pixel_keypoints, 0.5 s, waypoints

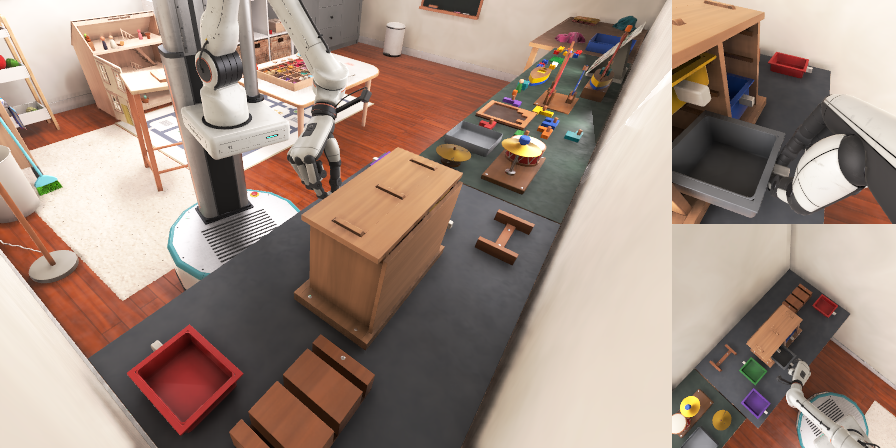R -16 -76 897, 27 88 39, -65 47 -60, 2, tips 22 50 176, 23 82 177, 10 64 89, -14 61 79, -31 59 72. Base. Camera 632, 6 -75 -66

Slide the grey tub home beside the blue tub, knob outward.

R500404467515471466511474470t502505499i501495498m500500500r500500499l501500501 B500500500
